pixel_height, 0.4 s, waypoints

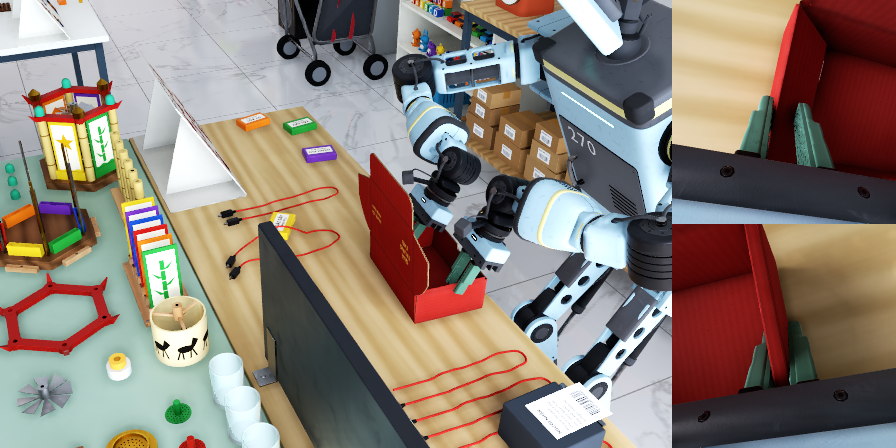R 163 961 1348, -52 83 -18, -34 0 94, 10. L 247 914 1146, -40 91 -10, -35 -5 94, 21. Base. Camera 987, 1 56 83, 100 -1 0

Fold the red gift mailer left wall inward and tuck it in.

R404243024500500501499 L451283069497501500508
